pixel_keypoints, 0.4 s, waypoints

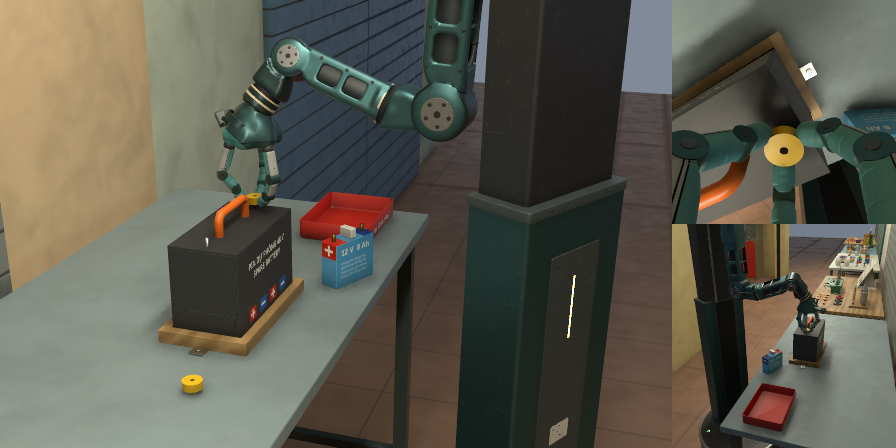R -139 -48 1538, 0 94 35, 98 -7 19, 23, tips 0 -20 151, 17 10 152, -18 10 151. Base. Camera 1450, 0 -94 -35

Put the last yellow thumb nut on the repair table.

R415353499410455500426454498t500510495i482490490m515491492 B500500500
